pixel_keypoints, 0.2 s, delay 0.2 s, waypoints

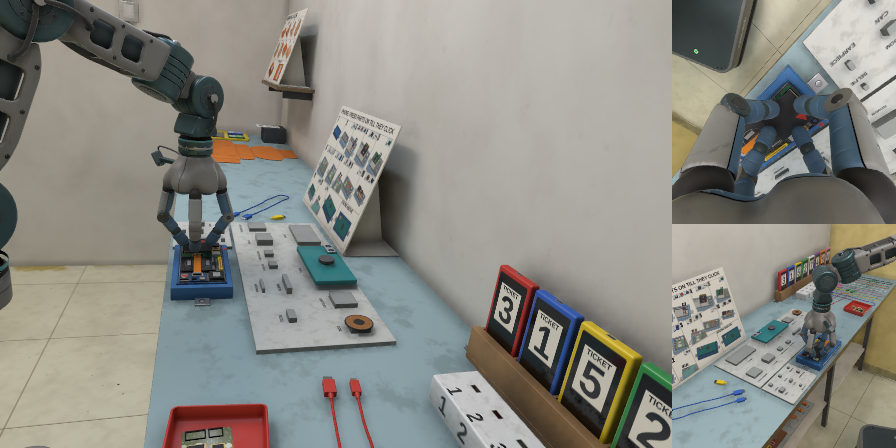R -267 25 887, -10 94 32, 96 1 29, 30, tips 0 -21 157, 29 0 157, 0 28 158, -28 0 158. Camera 389, 11 -94 -31

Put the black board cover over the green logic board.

R360429501349521504369521499t500503499i495500498m500494498r506500498
